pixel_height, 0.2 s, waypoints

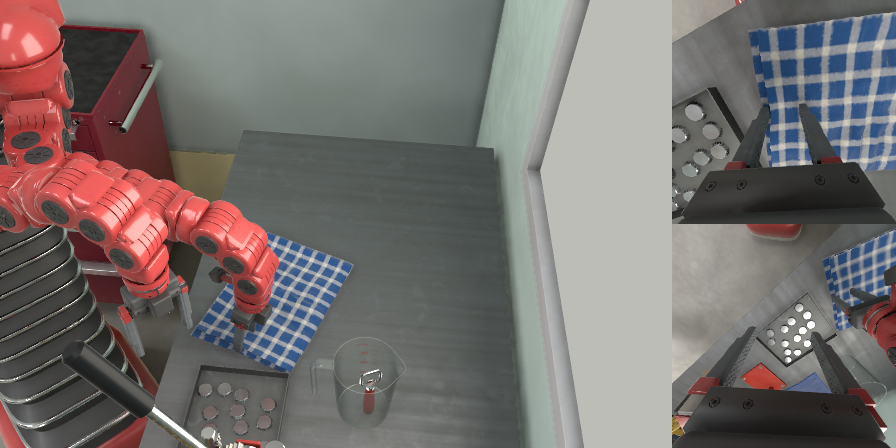R -283 954 678, 0 100 0, 78 0 63, 80. L -178 1167 826, -18 98 8, 42 0 91, 44. Camera 1184, 1 71 70, 100 -1 0

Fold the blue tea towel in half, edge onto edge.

R163334230500500500500 L245334015499499500490
